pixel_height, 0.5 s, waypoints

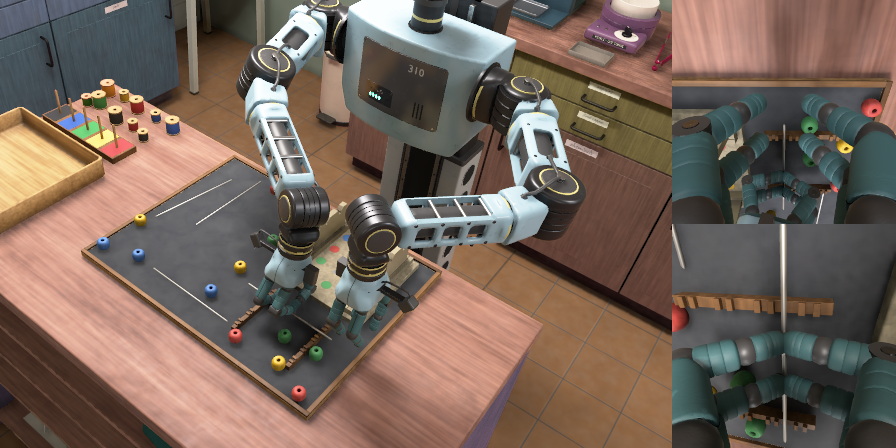R -23 930 790, -13 98 -16, 59 21 78, 0, tips 19 -5 108, 19 6 108, -19 5 108, -19 -5 109. L 103 849 697, 0 100 0, -61 0 -79, 26, tips 19 21 131, 19 -21 131, -19 -21 131, -19 21 131. Base. Camera 949, 5 67 74, 100 -8 0

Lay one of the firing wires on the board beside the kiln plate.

R280311015500501500500t500501499i500498498m500497497r500503497 L356325101500500500501t500501500i500500500m500500500r500500500
